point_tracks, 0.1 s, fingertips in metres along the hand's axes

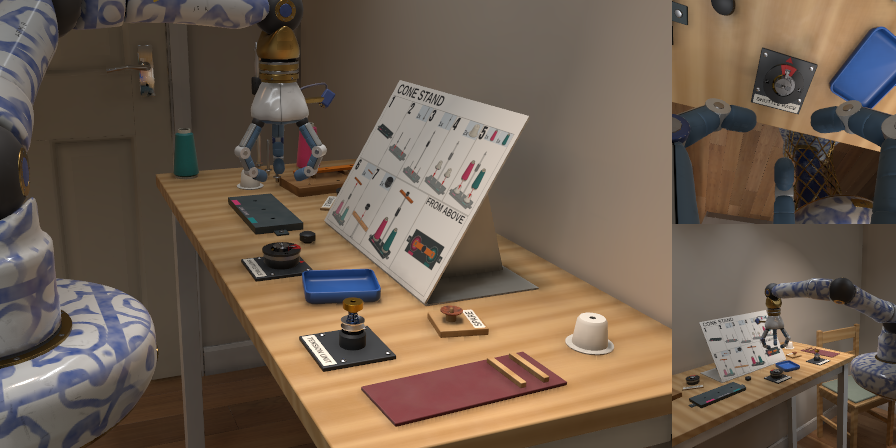R -86 -73 1204, -1 95 30, 12 30 -95, 50, tips 0 -33 134, 28 16 134, -28 17 134. Base. Camera 445, 1 -95 -30
0: (278.3, 98.8, 1.168)
1: (278.2, 171.0, 1.237)
2: (280.7, 181.8, 1.171)
3 thumb: (0.000, -0.033, 0.134)
4 index: (0.028, 0.016, 0.134)
5 middle: (-0.028, 0.017, 0.134)
base: (0.000, 0.000, 0.000)

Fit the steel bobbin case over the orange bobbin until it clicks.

0: (279.0, 88.2, 1.164)
1: (278.5, 161.3, 1.232)
2: (281.1, 171.5, 1.167)
